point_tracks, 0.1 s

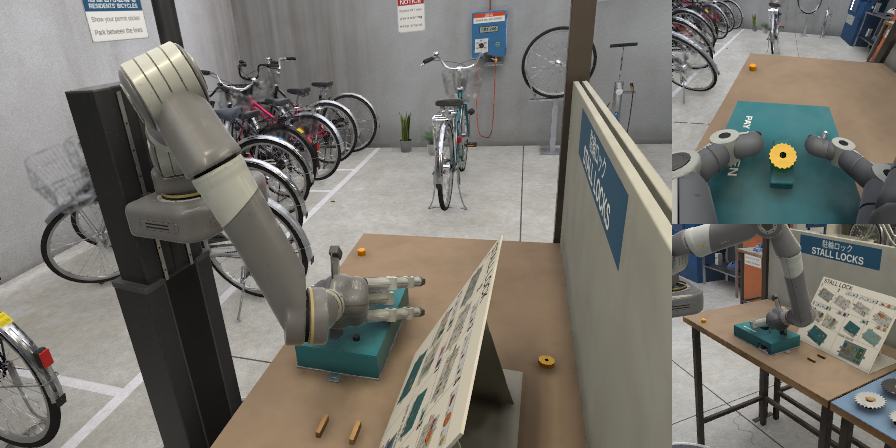R 51 141 1015, 36 -1 93, 93 2 -36, 42, tips 0 -33 158, 30 124 157, 0 32 160, -30 124 157. Base. Camera 599, -10 -92 -38
0: (339.3, 299.3, 0.903)
1: (345.3, 289.2, 1.027)
2: (373.7, 291.4, 1.004)
3: (0.000, -0.033, 0.158)
4: (0.030, 0.124, 0.157)
5: (0.000, 0.032, 0.160)
6: (-0.030, 0.124, 0.157)
base: (0.000, 0.000, 0.000)

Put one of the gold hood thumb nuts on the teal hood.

0: (338.9, 294.7, 0.900)
1: (344.5, 285.6, 1.023)
2: (373.9, 287.8, 1.000)
3: (0.000, -0.035, 0.158)
5: (0.000, 0.033, 0.160)
